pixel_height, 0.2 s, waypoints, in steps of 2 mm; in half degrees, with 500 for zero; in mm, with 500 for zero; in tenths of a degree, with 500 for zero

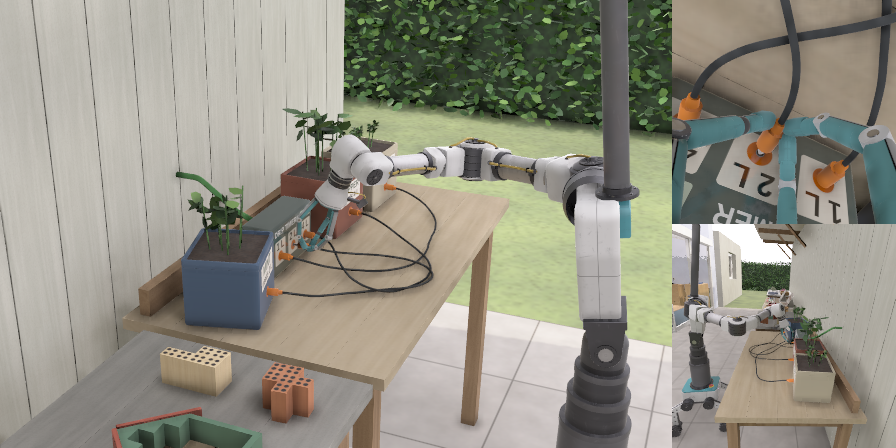R -62 991 2175, -36 92 12, -42 -5 -91, 7, tips 0 -14 199, 3 4 198, -7 8 198. Base. Camera 1871, 0 39 92, 100 -1 0

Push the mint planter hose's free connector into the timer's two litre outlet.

R305245440500500500493t500512496i490491495m509491496 B500500500
